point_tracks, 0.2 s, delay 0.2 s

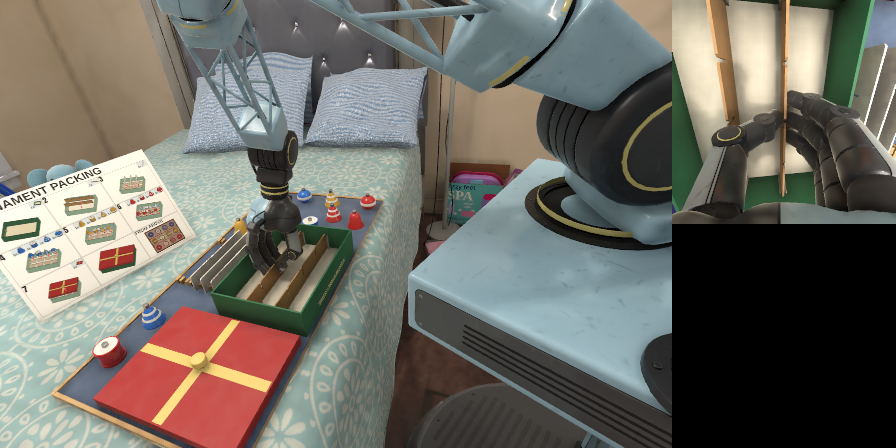R -142 92 837, -6 89 46, -92 -23 32, 0, tips 0 -11 176, 30 9 178, 0 9 178, -30 10 177. Base. Camera 570, -12 -84 -54
0: (274.5, 216.8, 0.782)
1: (279.2, 262.8, 0.834)
2: (272.0, 260.6, 0.841)
3: (0.000, -0.011, 0.176)
4: (0.030, 0.009, 0.178)
5: (0.000, 0.009, 0.178)
6: (-0.030, 0.010, 0.177)
base: (0.000, 0.000, 0.000)

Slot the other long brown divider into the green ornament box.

0: (275.1, 216.7, 0.781)
1: (280.0, 262.7, 0.833)
2: (272.7, 260.5, 0.840)
3: (0.000, -0.009, 0.175)
4: (0.030, 0.008, 0.177)
5: (0.000, 0.008, 0.178)
6: (-0.030, 0.009, 0.177)
